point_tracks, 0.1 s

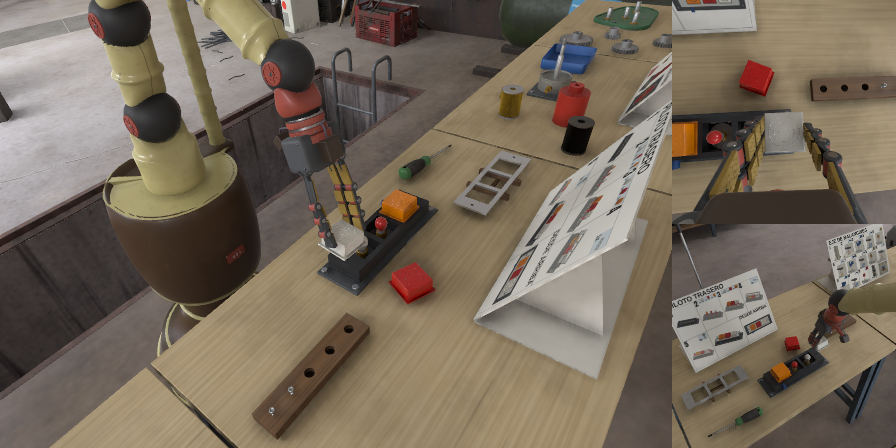R 9 7 767, 30 88 37, -65 47 -60, 52. Base. Camera 628, -8 -76 -65
0: (319.0, 163.3, 0.722)
1: (352.9, 217.4, 0.788)
2: (326.5, 236.9, 0.745)
base: (0.000, 0.000, 0.000)

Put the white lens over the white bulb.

0: (337.7, 154.2, 0.754)
1: (365.3, 208.5, 0.819)
2: (344.7, 223.9, 0.780)
